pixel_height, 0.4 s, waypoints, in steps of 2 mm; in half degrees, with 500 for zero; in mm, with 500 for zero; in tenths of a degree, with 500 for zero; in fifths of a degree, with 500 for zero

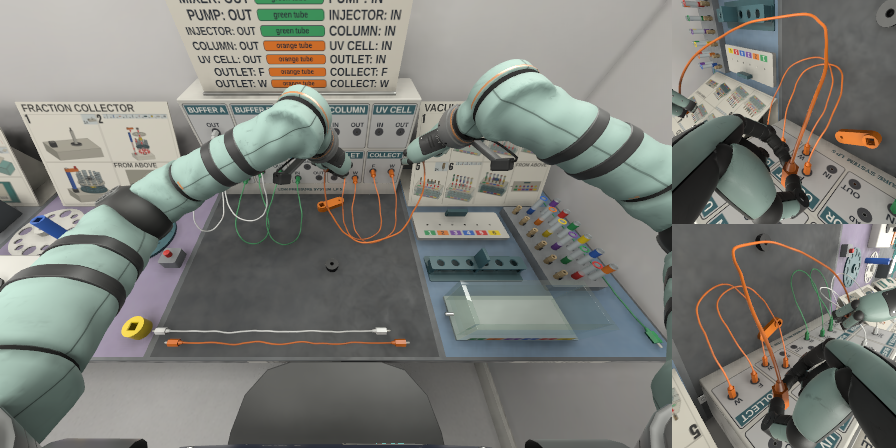R 181 289 413, 28 64 71, -92 40 0, 4, tips 15 27 91, 15 49 91, 6 38 52. L -20 316 414, -31 63 71, -90 -43 -1, 4, tips 16 -25 91, 19 -46 92, 6 -38 53. Base. Head 0 46. Camera 1390, 0 78 62, 100 0 0

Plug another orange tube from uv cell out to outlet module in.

R419155549499501500496t500507497i502494496m500500500 L328165535499500500496t501493497i498509494m500500500
